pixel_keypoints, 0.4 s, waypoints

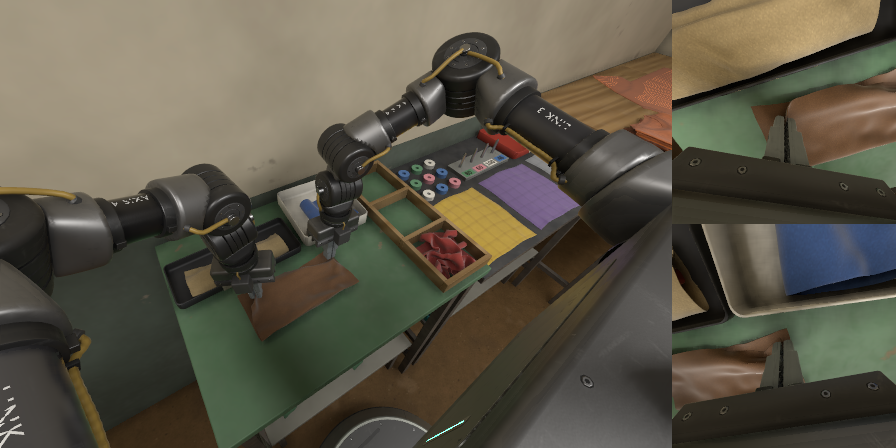R -16 70 741, -10 70 71, 81 -35 46, 2. L -173 146 650, 2 64 77, 100 -7 4, 3. Base. Camera 615, 5 -67 -74

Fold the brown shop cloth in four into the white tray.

R495487506487544503496536507 L406556497429600498411602497
